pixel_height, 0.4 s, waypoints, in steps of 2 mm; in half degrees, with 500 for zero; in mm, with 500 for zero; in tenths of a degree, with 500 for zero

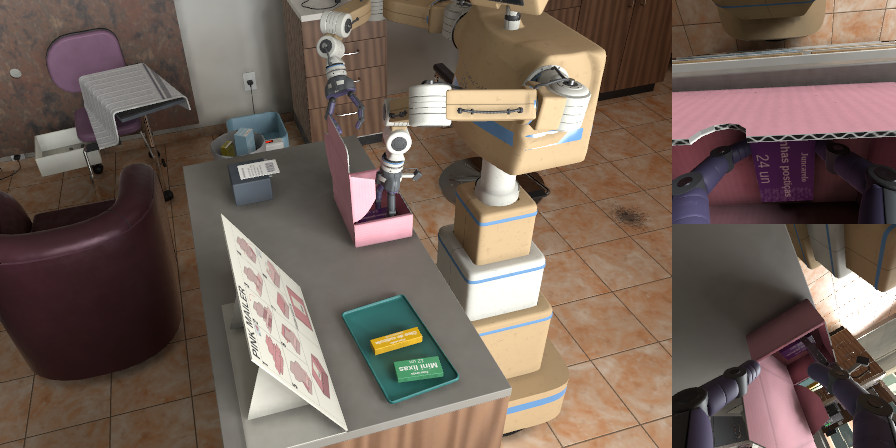R -11 877 1609, 18 77 -62, 91 -37 -20, 43, tips 0 -30 146, 0 30 147. L 73 1025 1378, -17 99 -4, 24 0 -97, 54, tips 0 35 146, 0 -36 146. Base. Camera 1924, -3 61 79, 100 5 0

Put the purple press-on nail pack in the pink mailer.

R347126524500500500501i500501500 L381213449500500500516t500508500i500492500 B500500500
